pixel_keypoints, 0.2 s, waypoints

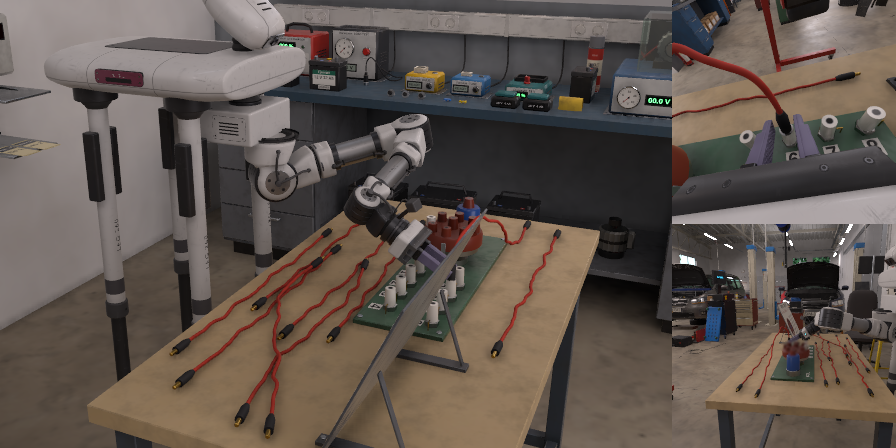R 232 94 1636, 79 60 -14, -40 32 -86, 27. Base. Camera 1566, 0 -94 -35

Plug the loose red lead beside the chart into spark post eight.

R562504495608555502602567501 B500500500
